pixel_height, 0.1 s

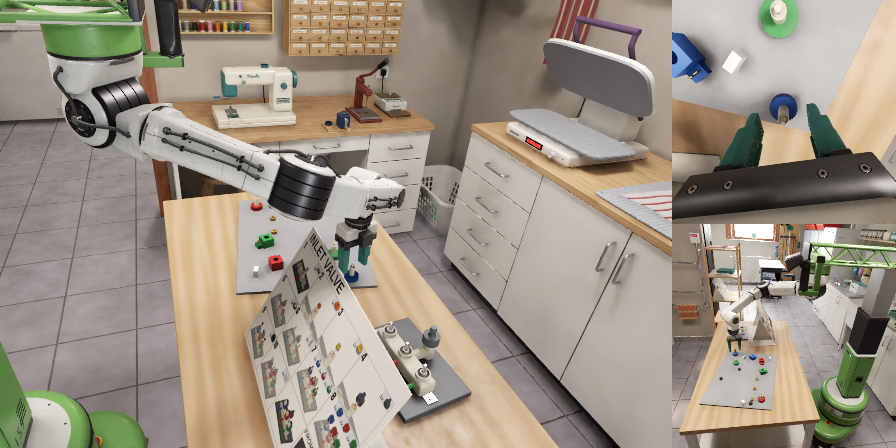R 92 711 947, 0 100 0, 81 0 59, 54. Base. Camera 769, 4 53 85, 100 -7 0

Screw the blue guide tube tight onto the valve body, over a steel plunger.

R351270034 B500500500
